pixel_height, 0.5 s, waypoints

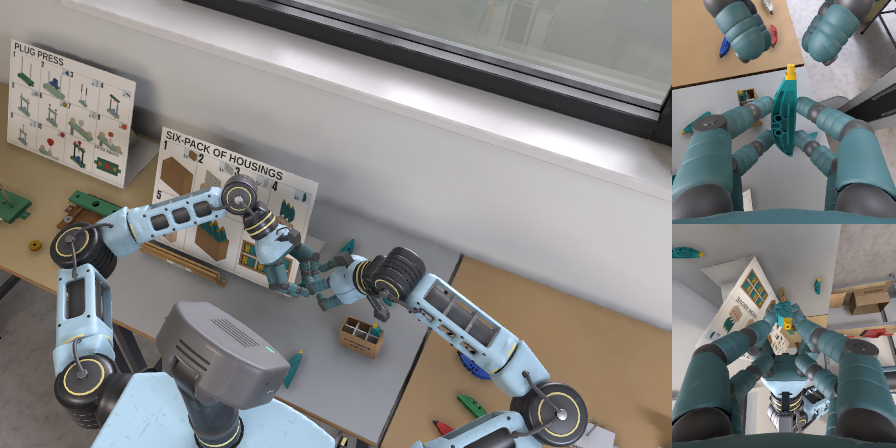R -4 971 670, -54 73 43, -64 -1 -77, 22, tips 19 -19 131, 19 19 131, -19 19 131, -19 -19 131. L -40 1027 700, 55 72 -43, -62 0 -79, 16, tips 19 16 130, 19 -16 131, -19 -15 131, -19 16 131. Base. Camera 1290, 2 77 64, 100 -2 0

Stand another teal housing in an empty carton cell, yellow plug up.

R318280317503497501501t500499499i500500500m500500500r500500500 L304285264500500499485t500494498i500511496m500513495r500487495 B500500500
